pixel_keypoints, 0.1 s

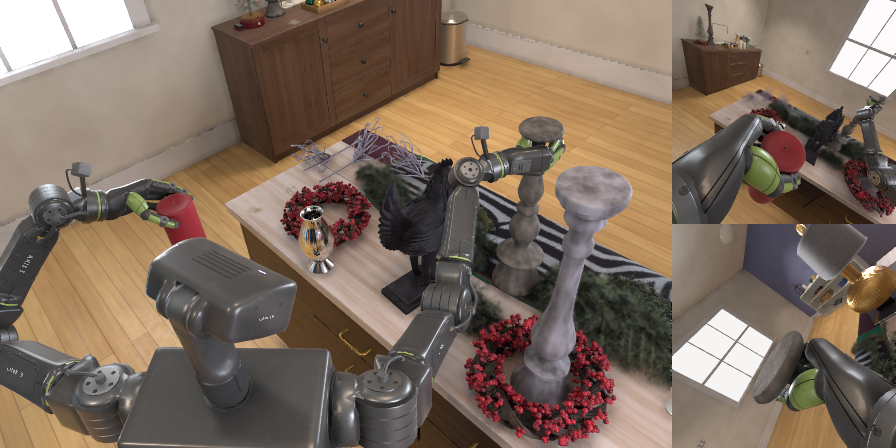R 475 -204 1175, 58 -63 52, 80 33 -49, 13, tips 15 32 125, 21 60 126, 4 60 126, -12 59 122, -27 64 109. L -315 -23 1045, 87 44 23, -14 66 -74, 63, tips 16 -15 125, 21 -91 125, 4 -94 125, -13 -94 122, -27 -89 109. Camera 1110, -10 -75 -65

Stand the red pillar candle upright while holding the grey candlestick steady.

R689408500704361498715365502t500506500i500494500m500494500r500494500l500495500 L285440499336498504348465494t503463489i500519500m500513500r500506500l500500500
